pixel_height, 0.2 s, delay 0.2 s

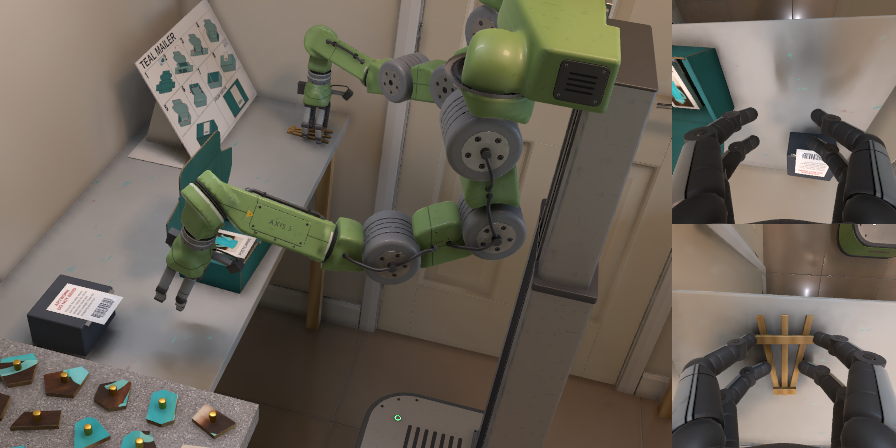R 28 1120 1871, -1 100 0, -18 0 -98, 60, tips 19 -37 146, 18 40 146, -18 24 144, -18 -23 144. L -207 1010 1114, -26 94 22, -30 14 -94, 59, tips 19 37 147, 18 -38 147, -18 -37 147, -18 38 146. Base. Camera 1135, 5 61 79, 100 -7 0

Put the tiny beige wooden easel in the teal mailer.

R316122040500500499485t500514497i500480496m500496499r500504499 L180284125500500500501t500499500i500501500m500500501r500500500 B500500500
